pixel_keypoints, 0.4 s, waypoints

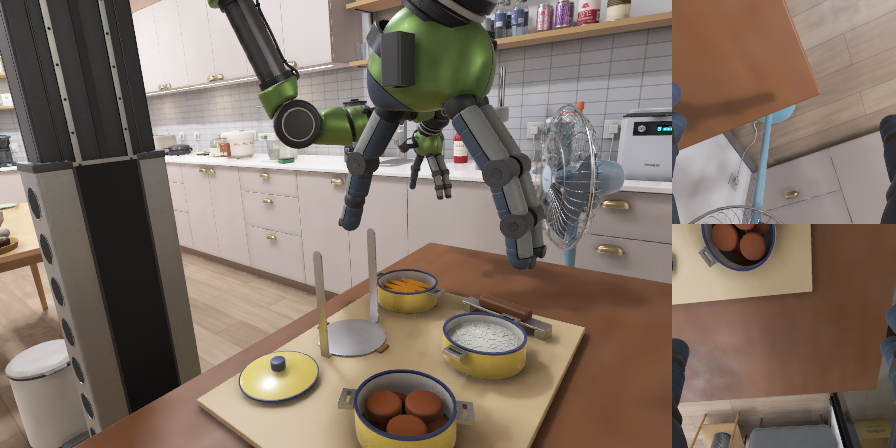R 69 1 314, 5 96 27, 76 14 -64, 126, tips 0 -75 146, 12 74 147, -12 74 147. L 237 -93 1063, 6 96 27, -34 -23 91, 126, tips 0 75 145, 12 -74 147, -12 -74 147. Base. Camera 383, -6 -96 -27

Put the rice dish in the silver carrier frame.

R589251504514483503688522503 L600398364602466376597489358 B500500500
